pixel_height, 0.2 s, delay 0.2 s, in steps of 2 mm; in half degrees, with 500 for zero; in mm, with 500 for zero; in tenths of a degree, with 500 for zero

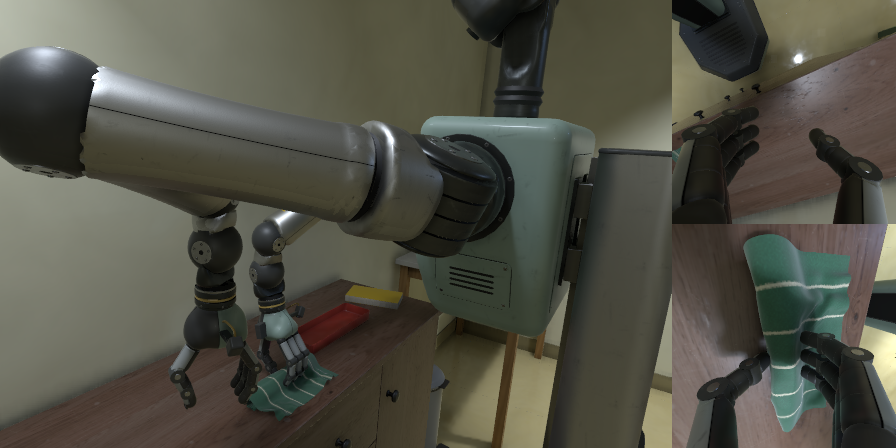R -90 536 897, 20 97 -12, 83 -23 -51, 33, tips 0 -24 144, 23 26 147, 0 26 147, -23 26 147. L -165 405 616, 0 100 0, -88 0 -47, 57, tips 0 38 145, 23 -37 146, 0 -37 147, -23 -37 147. Base. Camera 1359, 1 21 98, 100 -5 0

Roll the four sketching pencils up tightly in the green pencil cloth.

R282372412500500500485t500502500i500498500m500497499r500498499 L215390477500500500501t500500500i500500500m500500500r500500500 B500500500
